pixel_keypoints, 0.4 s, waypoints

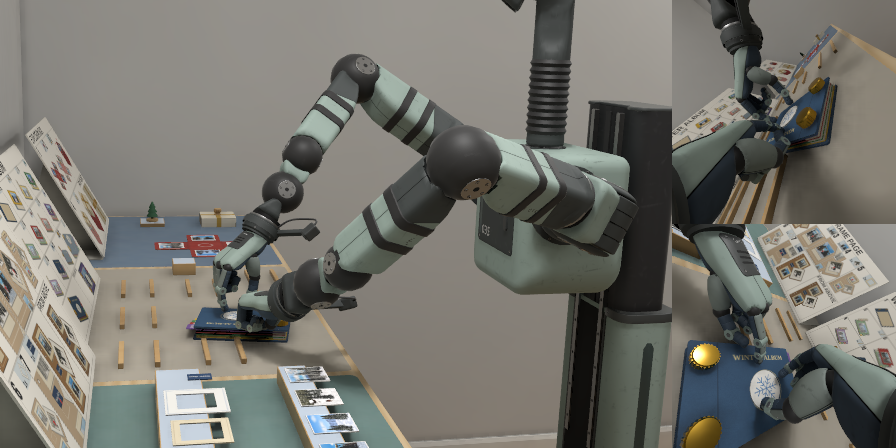R -163 130 1506, -4 98 18, -77 9 -63, 20, tips 13 17 104, 13 62 105, 5 36 62, -8 34 55. L -128 182 1431, -29 85 44, 63 51 -58, 0, tips 27 -66 79, 24 -92 101, 5 -34 54, -8 -32 49. Base. Camera 469, 3 -98 -19

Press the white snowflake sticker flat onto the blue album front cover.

R402509499410613499393618500t500501500i500500500m500500500r500500500 L437580501421680500414669500t500500501i500507502m500500500r500500501 B500500500
